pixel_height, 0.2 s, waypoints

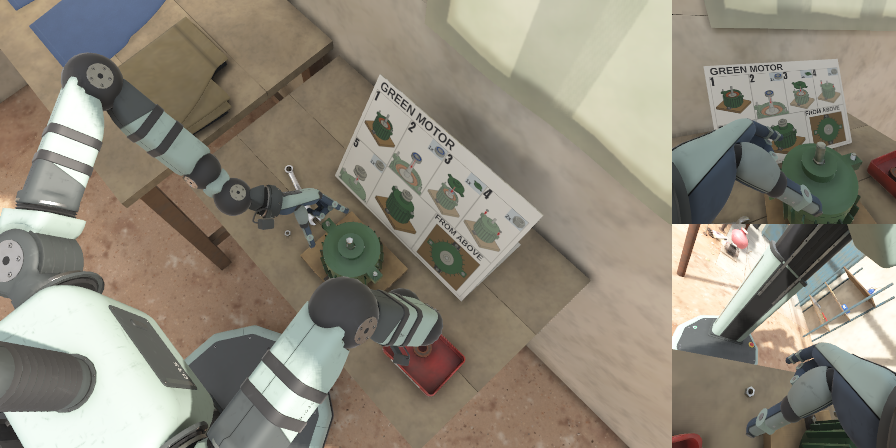R -61 1070 146, -5 100 -1, -100 -5 -5, 59, tips 13 -9 104, 12 89 104, 5 37 62, -9 34 55. L -91 961 345, 54 68 -49, -69 3 -72, 59, tips 12 10 103, 12 -86 105, 5 -37 62, -8 -34 56. Base. Camera 1136, -7 94 34, 100 8 0

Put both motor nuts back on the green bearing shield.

R347335037501500499486t500511495i500491499m500500500r500501500 L311215176522520509488t500491500i500509496m500500500r500500500 B500500500
